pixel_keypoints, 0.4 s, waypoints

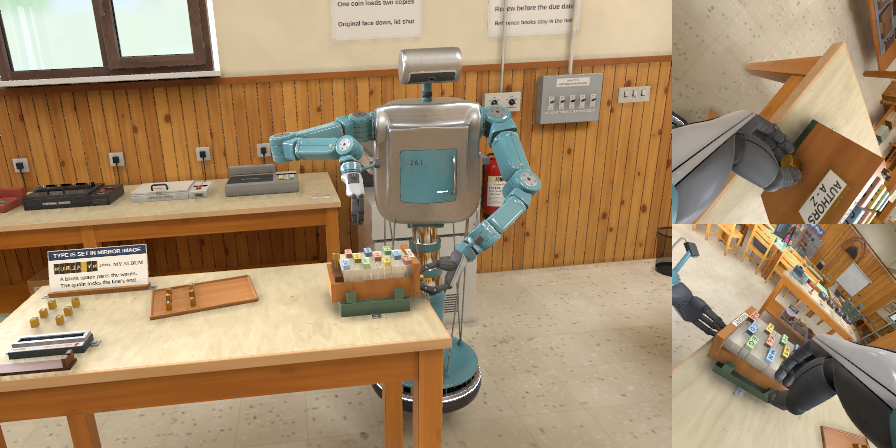R 68 -15 1483, 7 95 29, -3 29 -96, 18, tips 15 30 124, 21 63 126, 4 63 125. L 242 152 1406, -99 7 -8, -7 -99 -8, 22, tips 15 -28 124, 24 -65 125, 6 -64 125. Base. Camera 631, -5 -95 -30

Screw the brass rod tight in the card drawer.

R519432500522487503522495497t500500500i500500500m500500500 L625573500583570501584587499t500502500i500508500m500502499
